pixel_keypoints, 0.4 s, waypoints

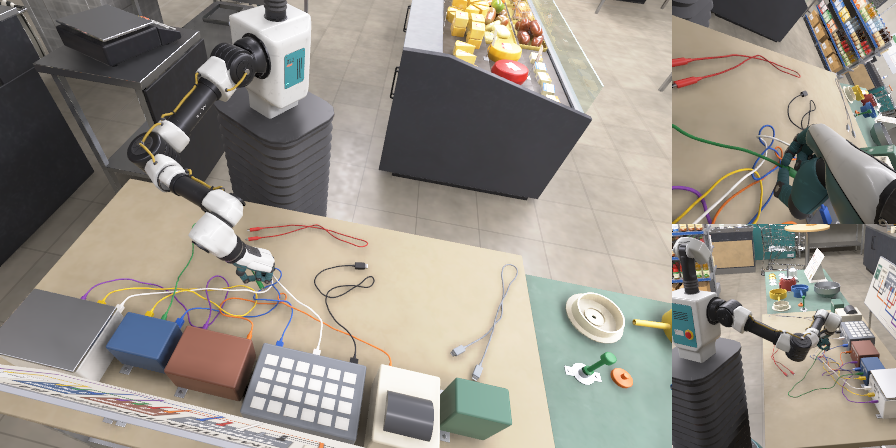R -206 150 952, -11 80 59, 89 -18 42, 0, tips 17 36 106, 19 54 108, 6 44 67, -10 42 60, -21 40 54. Base. Camera 910, 7 -65 -75

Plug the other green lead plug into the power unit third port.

R404563477397613476405613473t500502499i500498499m500500501r500500500l500500501 B500500500
